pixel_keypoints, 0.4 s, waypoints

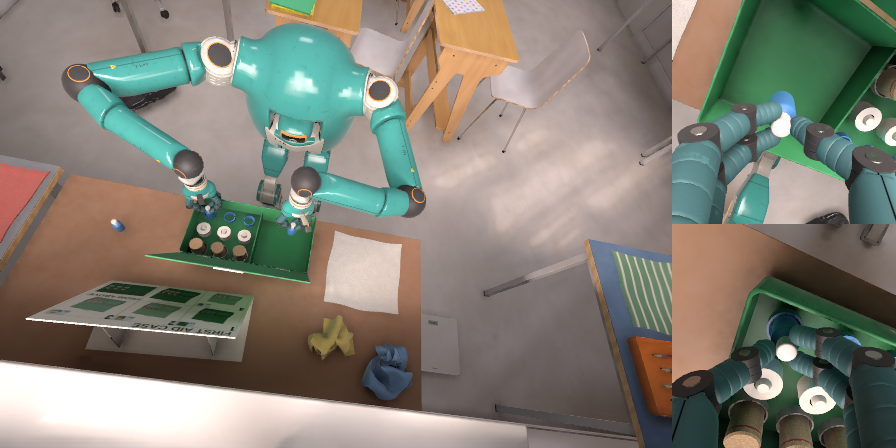R -415 -52 999, -17 42 89, 94 -22 28, 9, tips 0 -15 146, 12 12 146, -12 11 146. L -132 1 941, -25 44 86, -91 19 -36, 5, tips 0 12 145, 12 -10 146, -12 -10 146. Base. Camera 1028, 18 -43 -89

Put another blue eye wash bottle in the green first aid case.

R363445500364476499378473502t500497500i500504500m500505500 L462470500453500502459498498t500493497i500506498m500507497 B500500500
